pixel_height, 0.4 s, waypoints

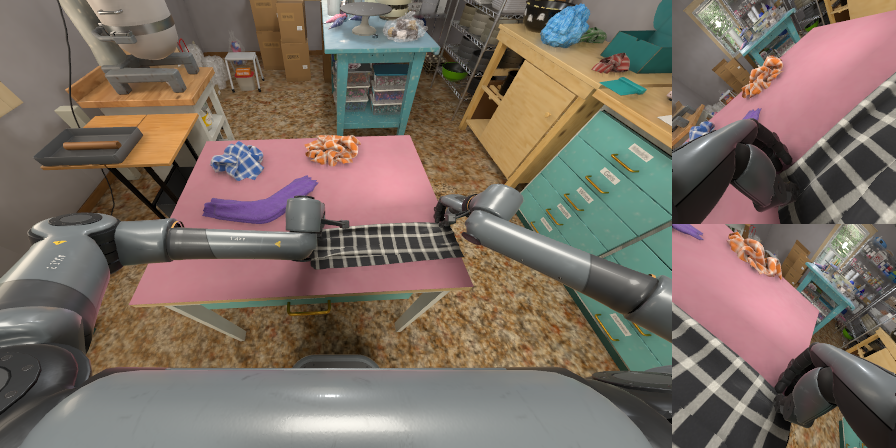R 332 570 417, 2 100 -3, -9 4 100, 2, tips 18 39 122, 24 56 123, 6 60 124, -13 55 121. L -52 568 389, 0 100 -4, 1 -4 -100, 26, tips 16 -23 124, 25 -65 124, 6 -66 124, -14 -66 121. Base. Head 0 54. Camera 701, 0 81 58, 100 0 0

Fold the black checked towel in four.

R440222126499500500513t499491502i501507502m500503500r499507500 L318229129499500500474t502477494i499509497m500505498r500505500 B500500500
